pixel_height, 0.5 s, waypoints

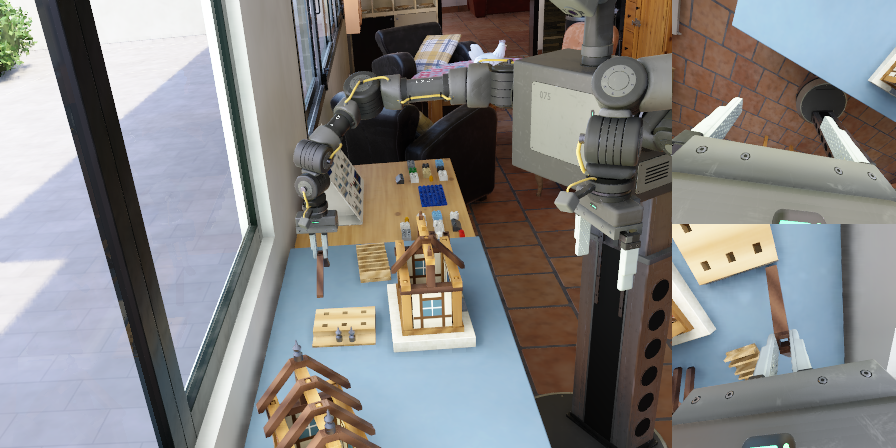R -124 838 1611, -1 100 0, -100 -1 9, 17. L 378 545 927, 0 100 0, -21 0 98, 110. Base. Camera 978, -4 42 91, 100 10 0

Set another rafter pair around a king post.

R351217280500562499483 L602263433 B500500500
